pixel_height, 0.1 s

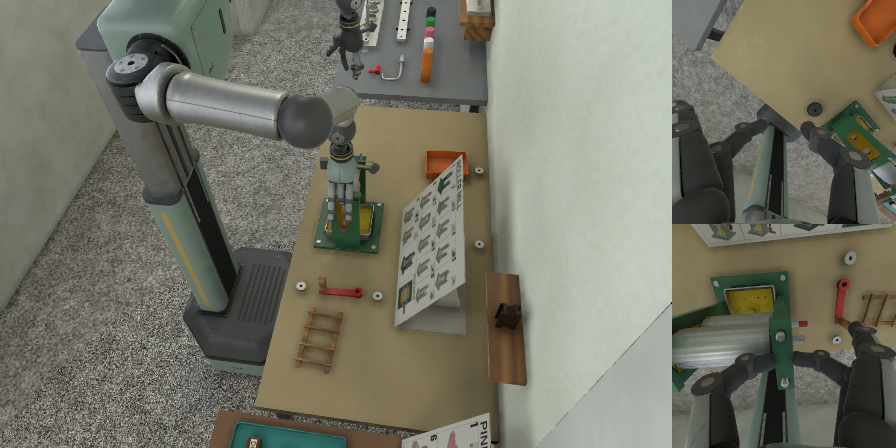R -26 1046 927, 1 100 -3, -15 -3 -99, 15, tips 0 -17 128, 23 78 145, 0 15 130, -23 89 140. L 2 953 1370, 0 100 -1, 50 0 -87, 38, tips 0 29 145, 23 -100 131, 0 -27 147, -23 -103 129. Base. Camera 1277, -4 78 62, 100 5 0

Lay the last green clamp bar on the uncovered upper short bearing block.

R343195227500500500486t500506497i500500500m500488493r500501500 L350069324500500500499t500500500i500497497m500500500r500499500 B500500500
